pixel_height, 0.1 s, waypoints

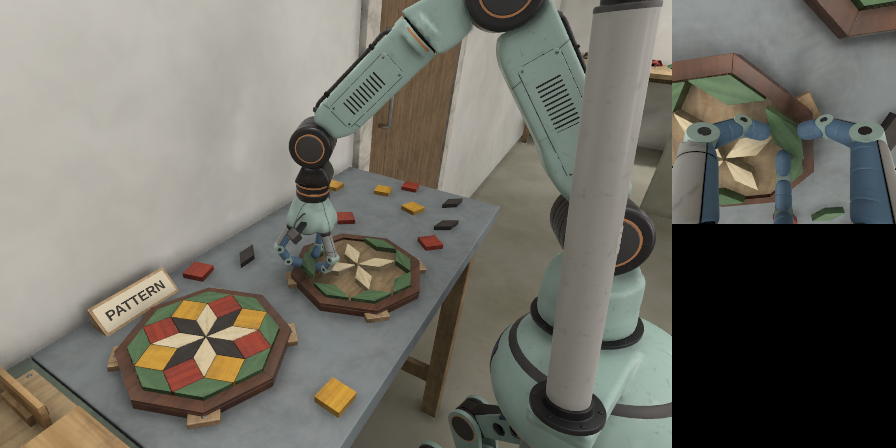R -33 487 700, -1 100 1, -68 -1 73, 32, tips 0 -25 132, 22 12 133, -20 11 132. Base. Camera 525, 2 49 87, 100 -3 0

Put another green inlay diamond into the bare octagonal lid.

R310265034499503501486t500502499i494496496m504500499 B500500500
